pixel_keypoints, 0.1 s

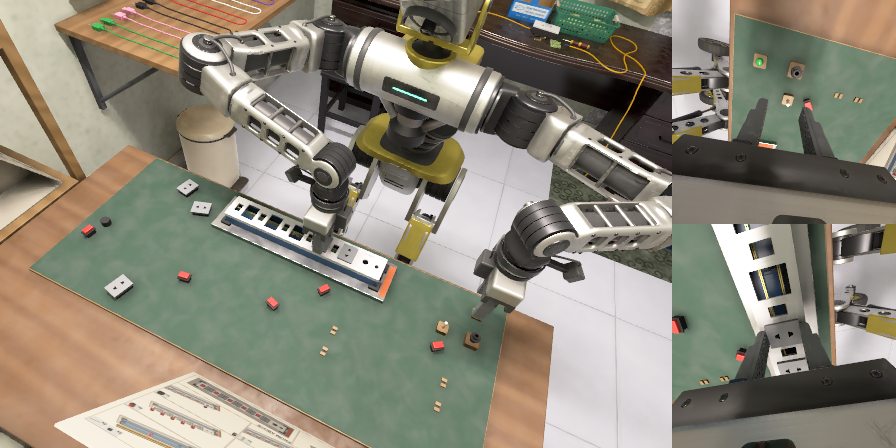R -27 32 818, -11 62 78, 41 -69 60, 39. L 257 135 692, -11 62 78, -41 68 -60, 40. Base. Camera 728, 11 -62 -78

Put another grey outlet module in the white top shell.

R491465502484528516488517488 L675558500641634500647593500 B500500500
